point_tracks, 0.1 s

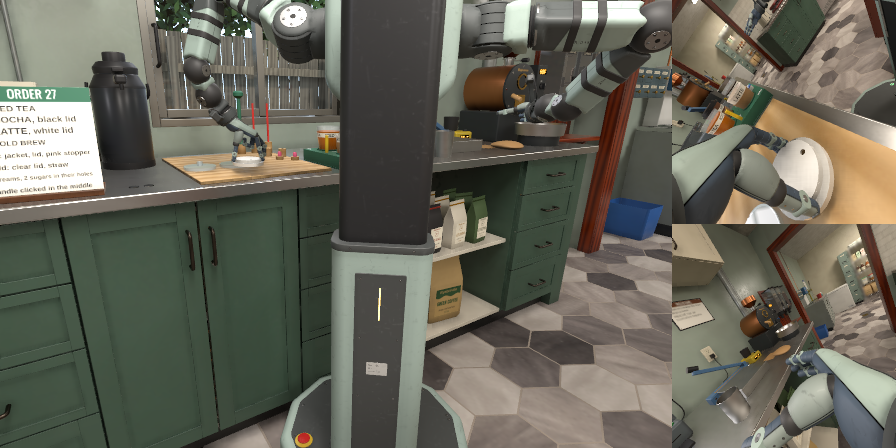R 539 -343 1216, -53 -9 85, 84 -16 51, 81, tips 13 -16 101, 18 94 102, 3 95 103, -11 95 99. L -259 -197 1170, -1 95 31, -92 12 -38, 71, tips 12 4 105, 20 -80 107, 5 -80 106, -8 -36 49. Base. Camera 1131, 1 -95 -30
0: (548.2, 105.3, 1.114)
1: (499.6, 112.0, 1.190)
2: (519.7, 111.5, 1.241)
3: (0.013, -0.016, 0.101)
4: (0.018, 0.094, 0.102)
5: (0.003, 0.095, 0.103)
6: (-0.011, 0.095, 0.099)
10: (245.1, 114.6, 1.133)
11: (232.0, 157.3, 1.153)
12: (262.8, 155.7, 1.187)
13: (0.012, 0.004, 0.105)
14: (0.020, -0.080, 0.107)
15: (0.005, -0.080, 0.106)
16: (-0.008, -0.036, 0.049)
base: (0.000, 0.000, 0.000)

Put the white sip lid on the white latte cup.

0: (548.4, 105.4, 1.114)
1: (499.8, 112.1, 1.190)
2: (519.9, 111.6, 1.241)
3: (0.013, -0.015, 0.101)
4: (0.018, 0.095, 0.101)
10: (245.1, 112.2, 1.131)
11: (234.6, 154.9, 1.154)
12: (260.2, 153.7, 1.183)
13: (0.013, -0.018, 0.107)
14: (0.019, -0.073, 0.107)
15: (0.005, -0.072, 0.105)
16: (-0.008, -0.036, 0.047)
